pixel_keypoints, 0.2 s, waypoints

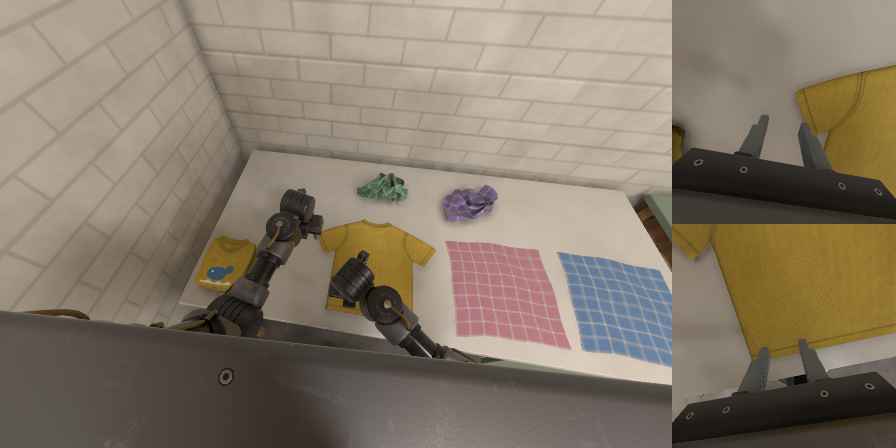R 42 211 731, 3 43 90, 99 14 -10, 40. L -94 36 844, 3 40 92, 99 14 -9, 42. Base. Head 6 57. Camera 1598, 0 -54 -84

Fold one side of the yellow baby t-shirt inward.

R501597524493608518510612520 L474487538487513531470509531 B500500500 E500500
